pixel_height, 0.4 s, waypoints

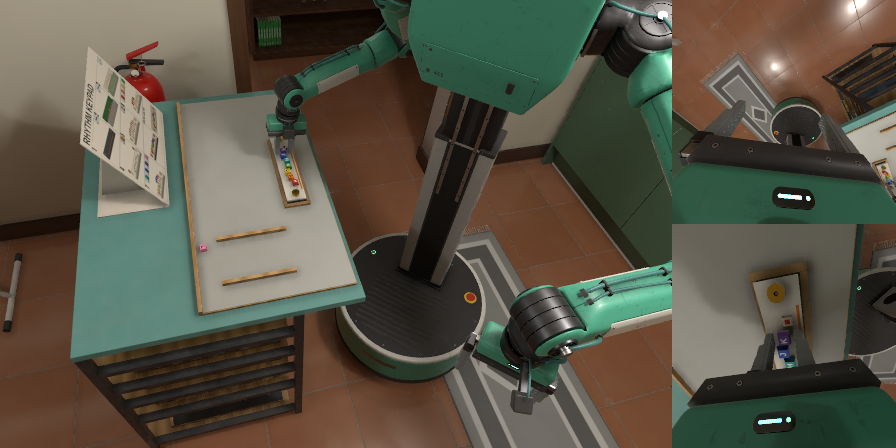R -97 1012 1101, -10 99 -2, 96 11 27, 28. L 313 759 296, 1 100 0, -87 0 48, 110. Base. Camera 1063, 5 78 63, 100 -6 0

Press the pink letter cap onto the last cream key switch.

R282146063500499500500 L494379303 B500500500
